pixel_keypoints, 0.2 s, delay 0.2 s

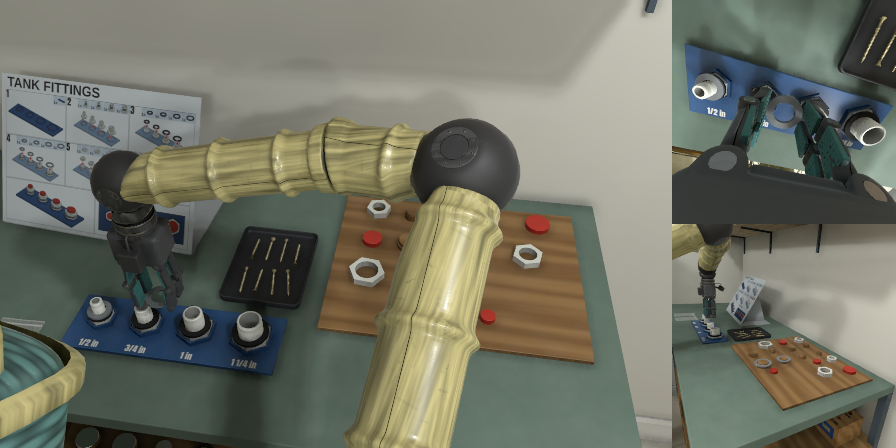R -294 111 1042, 2 74 67, 98 11 -14, 43. Base. Camera 869, -1 -74 -67

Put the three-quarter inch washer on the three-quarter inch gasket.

R286533498286608497320614499 B500500500
